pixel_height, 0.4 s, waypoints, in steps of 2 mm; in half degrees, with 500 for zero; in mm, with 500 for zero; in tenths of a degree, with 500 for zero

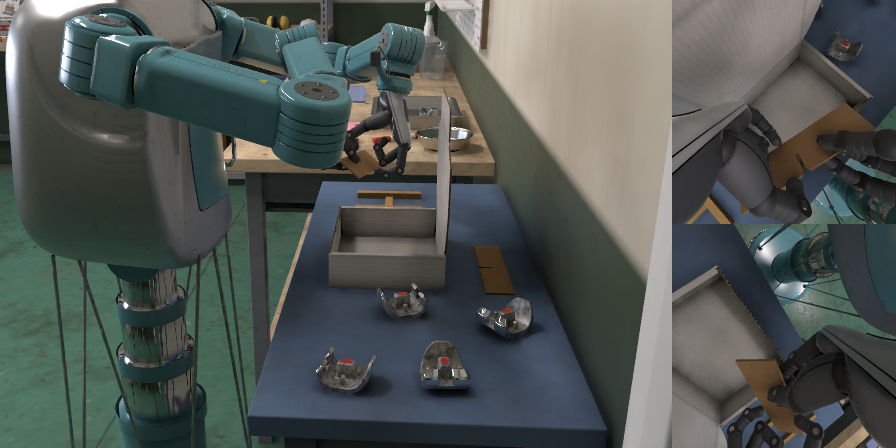R 22 345 1259, 75 60 30, -65 74 15, 0, tips 15 39 124, 22 51 126, 4 54 124. L 45 362 1304, -71 70 -9, -69 -66 30, 30, tips 17 -16 107, 17 -77 108, 6 -45 62. Base. Camera 1400, 0 34 94, 100 1 0

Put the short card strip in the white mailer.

R349160527t502516494i498489495m500497498 L364160521500500500504t499502502i499497502m500501509 B500500500
